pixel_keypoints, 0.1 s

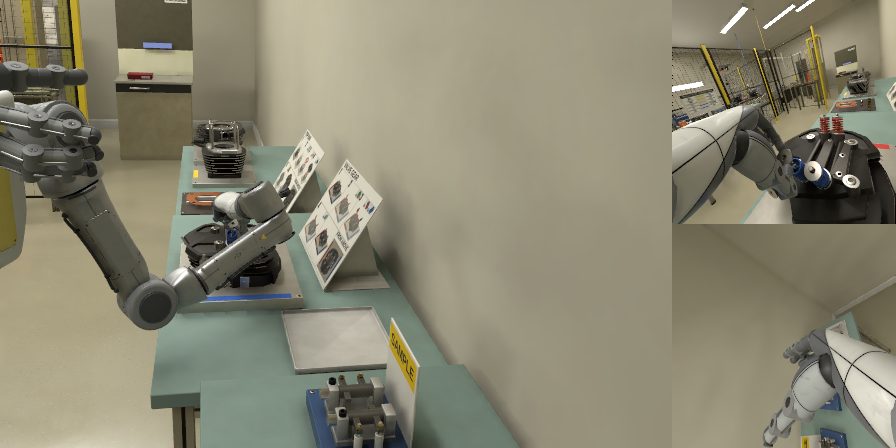R -243 -113 609, 91 -6 42, 34 68 -65, 104, tips 9 -10 133, 25 112 135, 7 113 135, -11 113 131. L -265 3 1659, -13 62 77, 76 57 -32, 12, tips 16 -31 122, 18 -71 124, 6 -47 75, -11 -44 67. Base. Camera 790, 5 -94 -35

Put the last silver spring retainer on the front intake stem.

R117316500239269500250380500 L397458504400506504393499503t500498499i500502499m500500500r500500500 B500500500
